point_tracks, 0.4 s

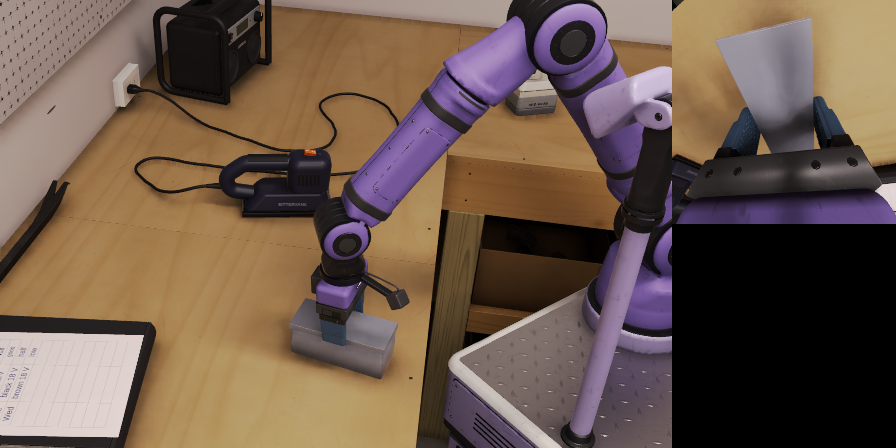R 11 157 1402, 2 80 60, -38 56 -74, 65. Camera 986, 5 -83 -56
0: (341.3, 263.0, 1.329)
1: (351.6, 303.4, 1.433)
2: (332.1, 337.3, 1.371)

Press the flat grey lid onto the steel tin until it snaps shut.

0: (346.2, 261.9, 1.335)
1: (353.8, 305.7, 1.433)
2: (336.7, 334.7, 1.377)
